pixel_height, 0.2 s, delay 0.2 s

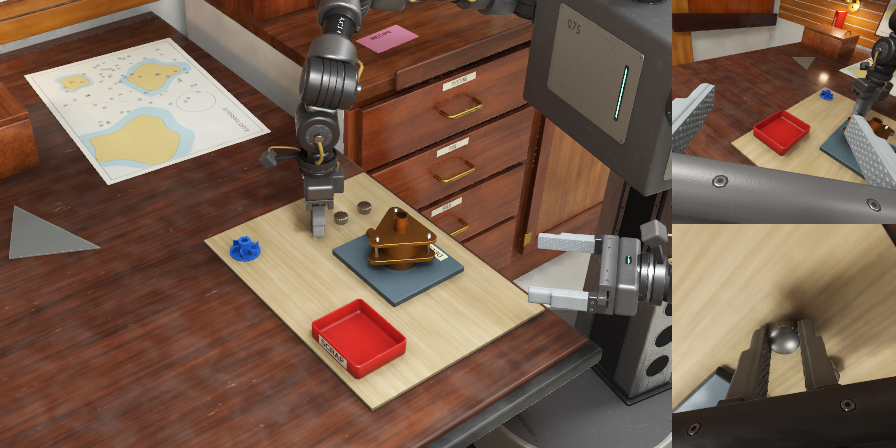R -24 1040 1330, 0 100 -1, -10 1 100, 24. L 279 809 947, -96 11 27, 27 5 96, 110. Base. Camera 1065, 1 62 79, 100 -1 0

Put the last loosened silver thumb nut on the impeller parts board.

R317224024500500500511 L542266255 B500500500
